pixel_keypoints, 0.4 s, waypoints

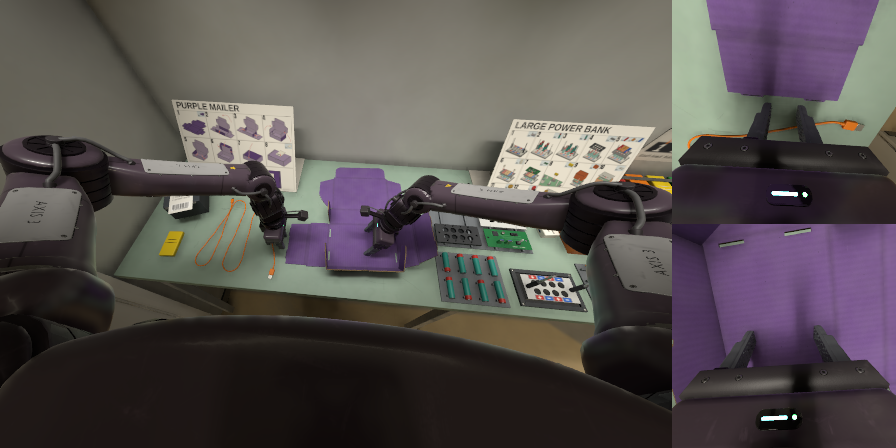R 108 58 759, -36 46 81, 9 -85 52, 80. L -180 55 754, -1 52 85, -3 85 -52, 34. Base. Head 6 58. Camera 695, 0 -52 -85

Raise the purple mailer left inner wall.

R550504512532550508532507514 L440496517446535515448514514 B500500500 E500500
